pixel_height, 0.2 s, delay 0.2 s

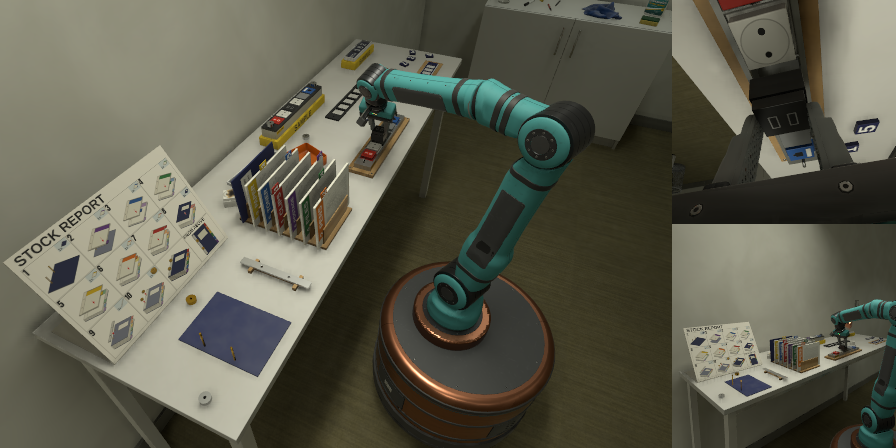R 158 788 1280, 17 91 37, -91 0 42, 40. Camera 873, 1 70 72, 100 -1 0

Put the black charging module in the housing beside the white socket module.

R379129078500500500461
